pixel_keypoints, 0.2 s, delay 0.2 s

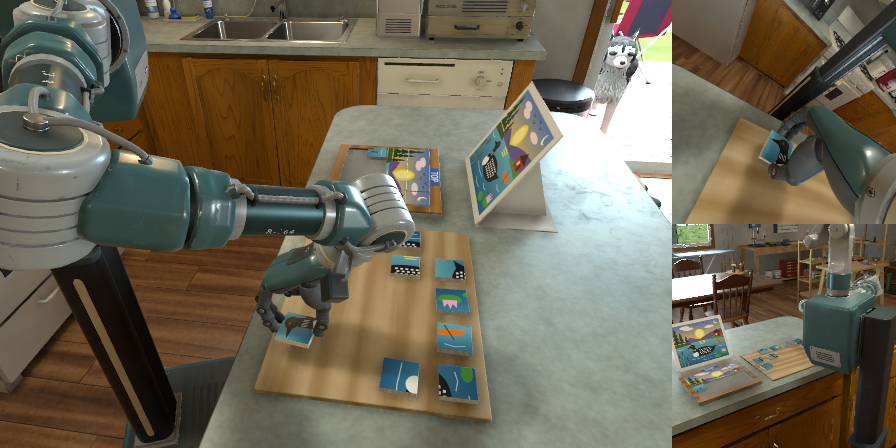R -57 139 637, 1 81 58, -96 -16 24, 45, tips 15 13 124, 24 74 125, 6 74 126, -9 41 58, -21 40 52. Base. Camera 1472, -2 -81 -58

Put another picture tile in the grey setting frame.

R478470658491575630473550652t500508500i499496499m500496499r499501499l500501500 B500500500
